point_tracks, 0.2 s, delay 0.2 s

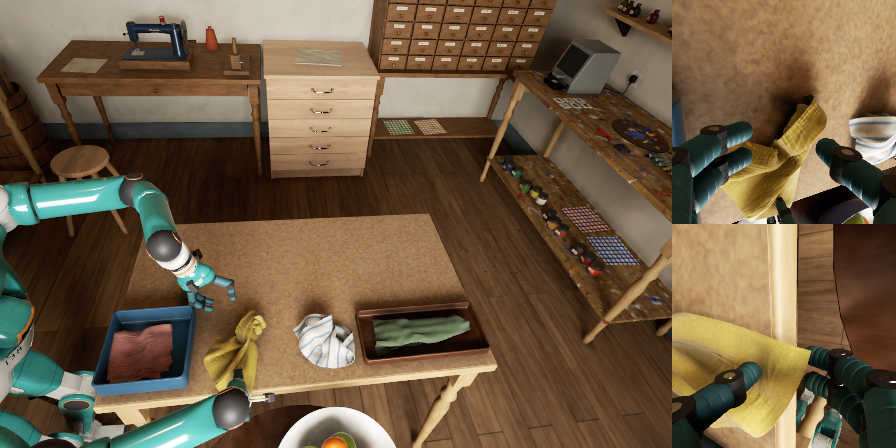R -236 424 982, -14 30 94, 13 95 -28, 33, tips 0 -27 145, 12 23 147, -12 23 147. L -306 202 1045, 34 65 68, 93 -33 -15, 50, tips 0 34 145, 12 -33 147, -12 -33 146. Base. Camera 1000, 7 -72 -69
0: (235.5, 399.7, 0.868)
1: (239.5, 382.4, 0.989)
2: (240.8, 405.3, 0.974)
3: (0.000, -0.027, 0.145)
4: (0.012, 0.023, 0.147)
5: (-0.012, 0.023, 0.147)
10: (192.8, 273.5, 0.964)
11: (231.0, 295.2, 1.040)
12: (207.6, 303.3, 1.050)
13: (0.000, 0.034, 0.145)
14: (0.012, -0.033, 0.147)
15: (-0.012, -0.033, 0.146)
base: (0.000, 0.000, 0.000)

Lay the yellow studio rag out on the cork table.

0: (235.6, 402.1, 0.867)
1: (240.0, 390.4, 0.984)
2: (240.5, 399.0, 0.978)
3: (0.000, -0.008, 0.140)
4: (0.012, 0.008, 0.143)
5: (-0.012, 0.008, 0.143)
10: (192.8, 273.5, 0.964)
11: (231.0, 295.2, 1.040)
12: (207.7, 303.3, 1.050)
14: (0.012, -0.032, 0.146)
